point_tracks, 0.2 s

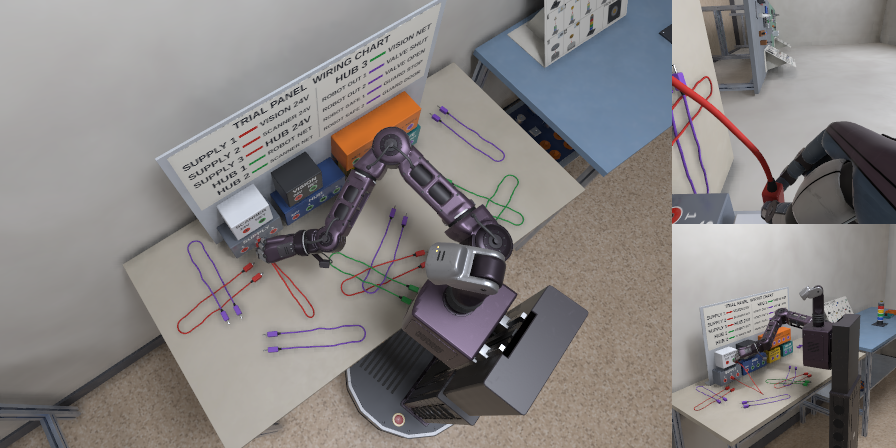R -192 63 1217, -62 -16 76, -74 43 -51, 3, tips 13 29 104, 13 50 105, 6 38 53, -8 35 47, -18 35 43. Base. Camera 1322, -1 -38 -92
0: (286.6, 256.9, 1.125)
1: (265.1, 245.0, 1.222)
2: (258.0, 249.0, 1.211)
3: (0.013, 0.029, 0.104)
4: (0.013, 0.050, 0.105)
5: (0.006, 0.038, 0.053)
6: (-0.008, 0.035, 0.047)
7: (-0.018, 0.035, 0.043)
base: (0.000, 0.000, 0.000)

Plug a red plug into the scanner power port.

0: (282.2, 255.8, 1.142)
1: (261.8, 243.2, 1.240)
2: (255.4, 246.4, 1.230)
3: (0.014, 0.041, 0.100)
4: (0.015, 0.039, 0.102)
7: (-0.018, 0.034, 0.043)
